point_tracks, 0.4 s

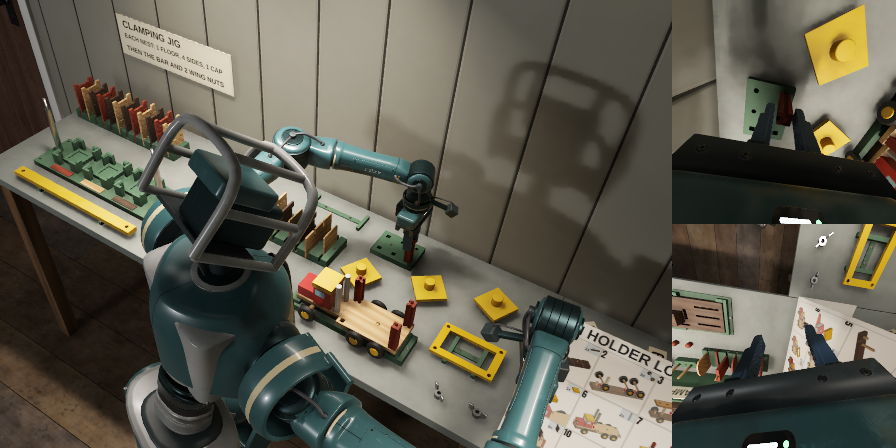R 321 294 1080, -3 72 69, 18 -67 72, 56. L 186 45 1574, -3 73 68, -53 56 -63, 26. Base. Camera 1983, 4 -73 -68
0: (540.7, 354.0, 0.998)
1: (523.4, 414.6, 1.053)
2: (521.9, 375.8, 1.108)
10: (415.3, 204.8, 1.492)
11: (405.3, 246.4, 1.560)
12: (413.8, 235.5, 1.589)
base: (0.000, 0.000, 0.000)

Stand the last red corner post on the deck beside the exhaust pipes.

0: (540.6, 354.0, 0.998)
1: (523.3, 414.6, 1.053)
2: (521.8, 375.8, 1.108)
10: (415.4, 205.1, 1.493)
11: (407.0, 244.6, 1.566)
12: (412.3, 237.7, 1.584)
